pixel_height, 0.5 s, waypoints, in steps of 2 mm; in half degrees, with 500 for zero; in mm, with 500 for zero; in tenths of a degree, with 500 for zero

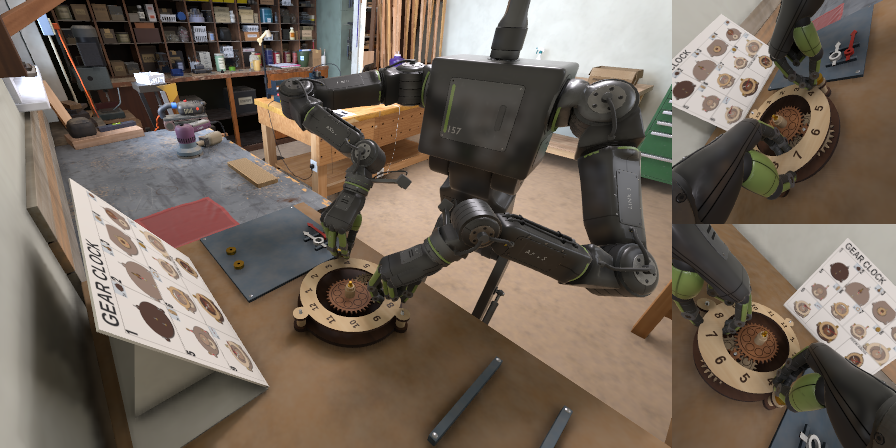R 29 449 575, 1 100 -2, -60 -1 -80, 0, tips 20 45 122, 24 53 125, 6 56 125, -11 43 56, -22 41 51. L 125 467 453, -3 100 0, 100 3 -6, 26, tips 14 -28 124, 24 -68 125, 7 -70 125, -10 -43 56, -22 -42 51. Base. Camera 1362, 1 54 84, 100 -2 0

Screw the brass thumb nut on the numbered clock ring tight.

R344251457499500500501t498516492i497488496m500489495r500500501l501500501 L394296448499499500485t503486496i499509498m498513496r500500500l500500500 B500500500
